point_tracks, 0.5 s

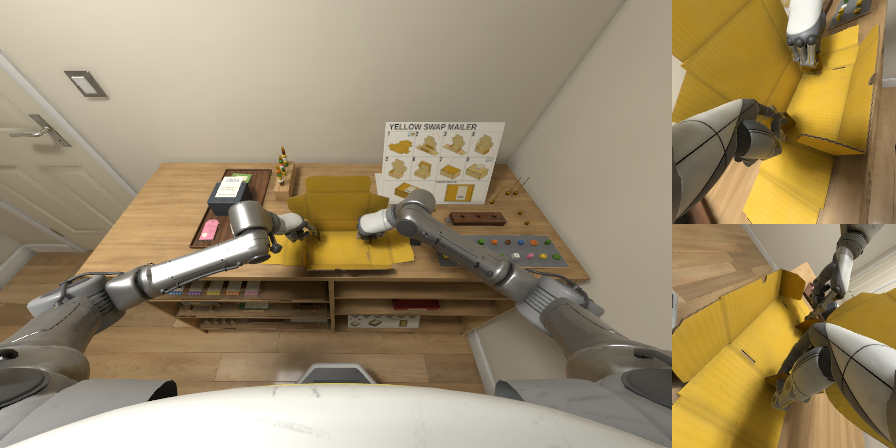R 107 48 773, -1 38 93, -100 2 -2, 0, tips 17 34 121, 21 48 120, 7 48 68, -11 47 60. L -125 62 737, -1 62 79, -67 58 -46, 0, tips 27 -86 102, 33 -113 133, 5 -44 71, -11 -40 63. Base. Head 0 52. Camera 667, 0 -61 -79
0: (371.7, 223.9, 0.662)
1: (368.9, 236.9, 0.774)
2: (363.1, 237.0, 0.773)
3: (0.017, 0.034, 0.121)
4: (0.021, 0.048, 0.120)
5: (0.007, 0.048, 0.068)
6: (-0.011, 0.047, 0.060)
10: (291.7, 218.7, 0.643)
11: (294.8, 243.7, 0.732)
12: (299.3, 239.9, 0.742)
13: (0.027, -0.086, 0.102)
14: (0.033, -0.113, 0.133)
15: (0.005, -0.044, 0.071)
16: (-0.011, -0.040, 0.063)
base: (0.000, 0.000, 0.000)
head: (0.000, 0.907)

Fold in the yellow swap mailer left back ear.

0: (371.7, 225.2, 0.667)
1: (368.9, 238.0, 0.778)
2: (363.2, 238.1, 0.778)
3: (0.019, 0.052, 0.116)
4: (0.024, 0.034, 0.110)
6: (-0.011, 0.046, 0.060)
10: (297.3, 214.0, 0.645)
11: (299.9, 239.5, 0.735)
12: (304.0, 235.6, 0.744)
13: (0.027, -0.085, 0.102)
14: (0.032, -0.121, 0.130)
15: (0.006, -0.043, 0.070)
